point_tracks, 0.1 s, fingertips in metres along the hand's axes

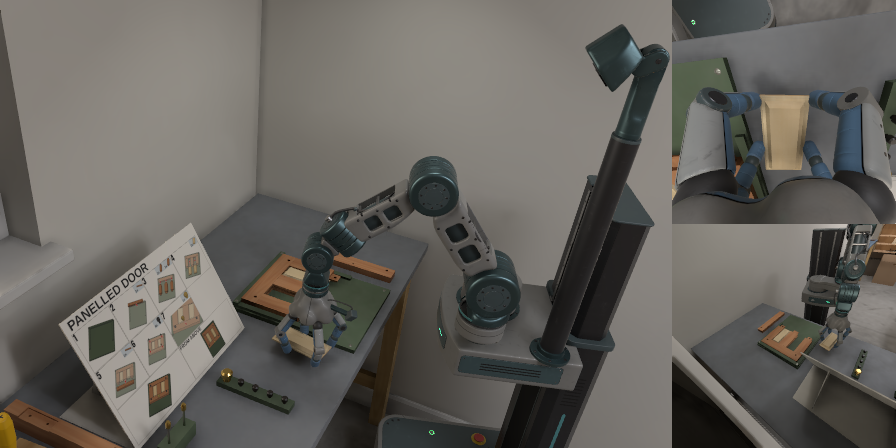R -62 285 1486, -10 85 51, -96 6 -28, 84, tips 0 -51 157, 54 0 157, 0 53 157, -53 0 157. Base. Camera 1850, 10 -85 -51
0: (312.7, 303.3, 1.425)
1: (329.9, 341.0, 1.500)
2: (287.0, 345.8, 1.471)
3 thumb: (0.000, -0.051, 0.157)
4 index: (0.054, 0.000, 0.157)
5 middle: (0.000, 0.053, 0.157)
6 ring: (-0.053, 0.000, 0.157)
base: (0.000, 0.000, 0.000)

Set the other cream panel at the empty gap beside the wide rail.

0: (323.3, 285.7, 1.436)
1: (335.2, 324.3, 1.511)
2: (299.3, 328.0, 1.483)
3 thumb: (0.000, -0.044, 0.156)
4 index: (0.041, 0.000, 0.155)
5 middle: (0.000, 0.041, 0.155)
6 ring: (-0.041, 0.000, 0.155)
